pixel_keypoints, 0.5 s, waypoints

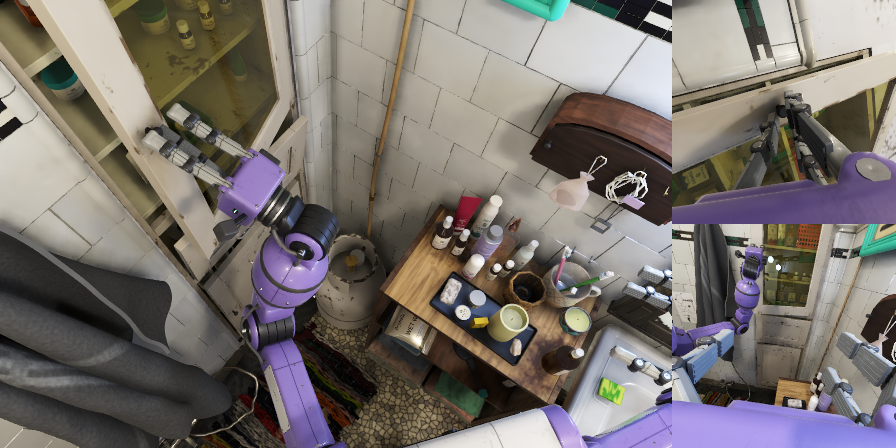R 449 139 710, -85 -40 34, 53 -70 48, 128. L -235 -127 644, -80 -57 -19, 37 -23 -90, 15. Camera 1224, 0 -46 -89

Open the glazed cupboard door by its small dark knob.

R863687500 L479444493410373488405387482
